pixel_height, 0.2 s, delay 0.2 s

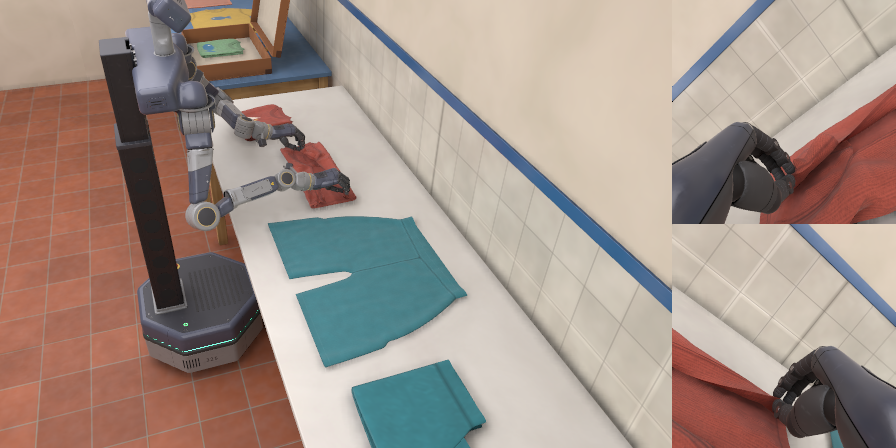R 40 1189 1724, 59 78 20, 74 -62 26, 0, tips 16 43 122, 21 58 125, 4 56 125, -13 52 122, -28 54 110. L -126 1174 1983, 50 85 17, -80 53 -27, 0, tips 16 -44 122, 22 -57 125, 5 -55 124, -13 -53 122, -28 -55 110. Base. Camera 1226, 1 62 79, 100 -1 0

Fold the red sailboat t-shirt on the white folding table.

R340190031t501508497i500493498m500497499r500501500l500500500 L295150042500500500501t501494498i499506498m500502499r500500500l500499500 B500500500
